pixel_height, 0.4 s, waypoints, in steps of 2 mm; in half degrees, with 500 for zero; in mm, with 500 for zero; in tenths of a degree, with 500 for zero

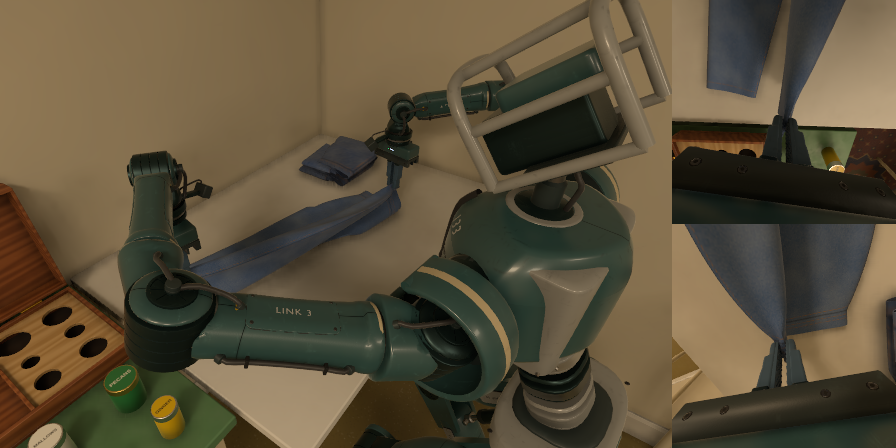R 160 590 980, -1 100 -2, -70 1 72, 8. L -282 535 568, 0 100 -1, 70 -1 -71, 7. Base. Camera 1465, 0 60 80, 100 -1 0

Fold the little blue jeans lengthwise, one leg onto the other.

R392180439501500500498 L180268466500500500499
